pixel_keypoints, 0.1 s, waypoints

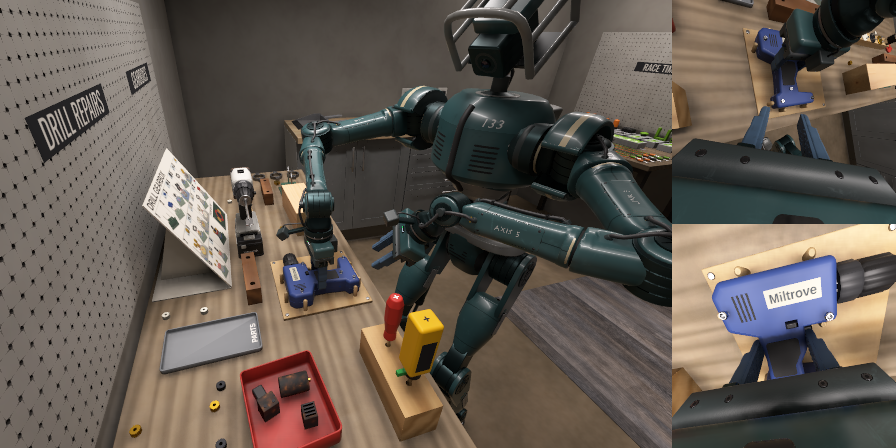R -45 135 853, -2 87 50, -31 -48 82, 57. L 98 73 759, -57 48 67, 10 -77 64, 40. Base. Camera 592, 3 -87 -50

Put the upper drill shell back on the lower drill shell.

R482519500487594492477560509 L579509501 B500499500
